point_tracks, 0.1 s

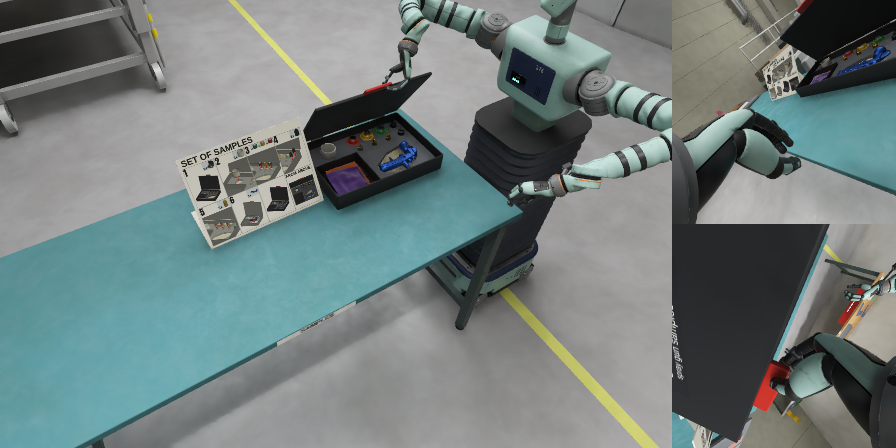R 165 -453 1520, -82 56 11, 56 83 -8, 5, tips 13 31 103, 17 48 105, 3 49 105. L 538 -65 1391, -25 52 82, 97 19 17, 16, tips 13 -25 104, 18 -54 105, 3 -54 105. Base. Camera 1180, 0 -66 -75
0: (416.6, 61.9, 1.507)
1: (383.5, 80.8, 1.521)
2: (387.9, 87.0, 1.519)
3: (0.013, 0.031, 0.103)
4: (0.017, 0.048, 0.105)
5: (0.003, 0.049, 0.105)
10: (539.6, 176.8, 1.293)
11: (520.7, 202.3, 1.394)
12: (509.9, 199.9, 1.388)
13: (0.013, -0.025, 0.104)
14: (0.018, -0.054, 0.105)
15: (0.003, -0.054, 0.105)
base: (0.000, 0.000, 0.000)

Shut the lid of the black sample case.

0: (415.9, 61.7, 1.508)
1: (383.4, 81.4, 1.522)
2: (386.9, 86.3, 1.520)
3: (0.014, 0.042, 0.099)
4: (0.017, 0.039, 0.101)
5: (0.004, 0.044, 0.103)
10: (539.4, 176.6, 1.293)
11: (520.5, 202.1, 1.394)
12: (509.8, 199.7, 1.388)
